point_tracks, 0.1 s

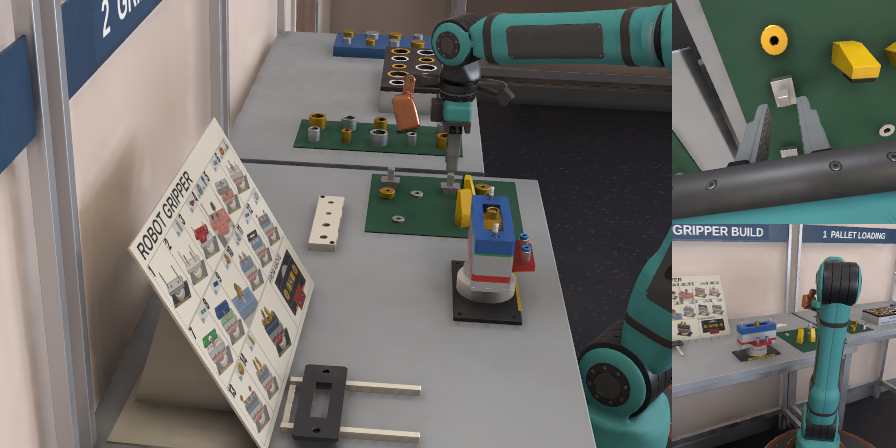R 210 -115 1948, -3 90 44, -4 44 -90, 27. Camera 798, 3 -90 -43
0: (456.4, 96.8, 1.896)
1: (450.3, 154.8, 1.969)
2: (451.7, 164.7, 1.927)

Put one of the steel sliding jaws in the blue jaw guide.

0: (456.5, 99.0, 1.897)
1: (450.4, 156.8, 1.970)
2: (451.8, 166.8, 1.928)
